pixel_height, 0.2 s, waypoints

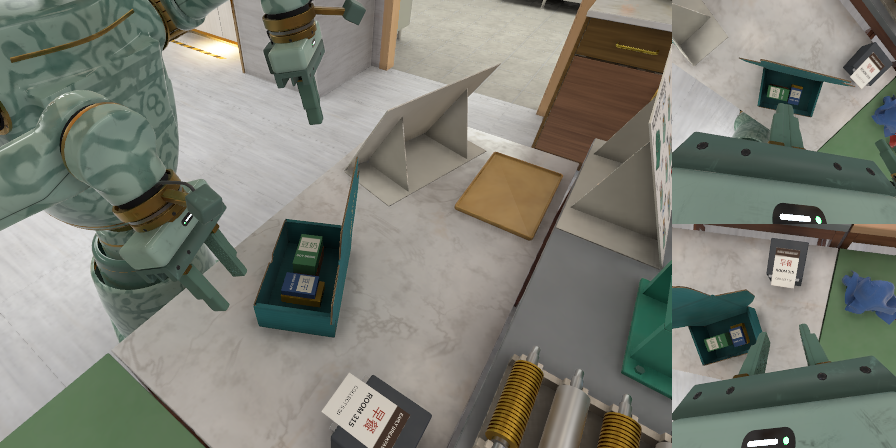R -134 389 281, 39 91 -10, -24 0 -97, 42. L -33 309 546, 20 98 -3, -16 0 -99, 0. Base. Camera 702, 0 71 70, 100 0 0

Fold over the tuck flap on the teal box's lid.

R229293293 L314125374500500500500 B500500500
